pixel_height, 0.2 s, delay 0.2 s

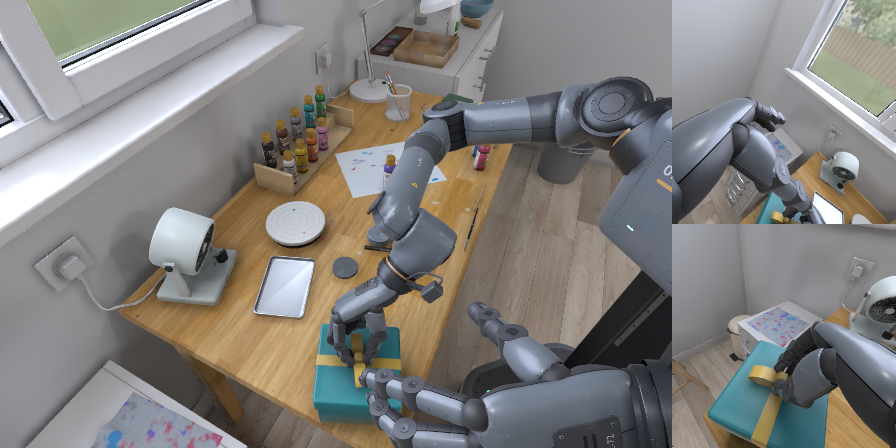R 13 608 294, -1 88 -48, -100 1 4, 10, tips 17 32 123, 25 58 125, 6 59 123, -14 42 57. L 71 316 156, -49 47 73, 82 -3 57, 96, tips 17 13 122, 29 -106 124, 6 -107 125, -18 -107 121. Camera 727, -3 71 70, 100 4 0

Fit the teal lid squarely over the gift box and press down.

R357357113501500499490t502511497i499493497m500496499r500499500 L430351410500500500500
